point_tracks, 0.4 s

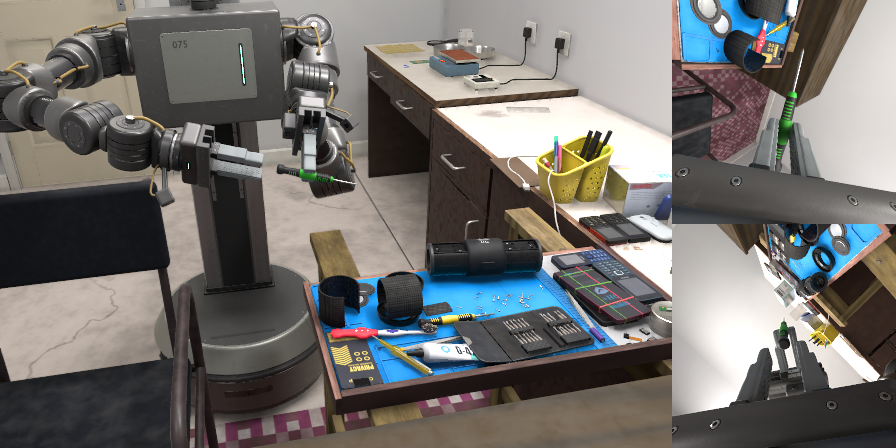R -135 -97 1002, 98 18 9, -17 52 84, 30. L -47 -91 1015, 3 85 -52, 17 -52 -84, 15. Camera 611, -3 -89 -46
0: (182.8, 152.1, 0.991)
1: (255.3, 156.4, 0.981)
2: (253.6, 174.2, 1.023)
10: (307.2, 116.2, 1.078)
11: (309.0, 163.5, 1.001)
12: (306.3, 175.6, 1.030)

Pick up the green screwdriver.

0: (186.0, 152.3, 0.992)
1: (258.4, 156.6, 0.981)
2: (256.7, 174.4, 1.023)
10: (306.6, 116.2, 1.079)
11: (307.8, 165.9, 1.007)
12: (306.3, 172.9, 1.024)
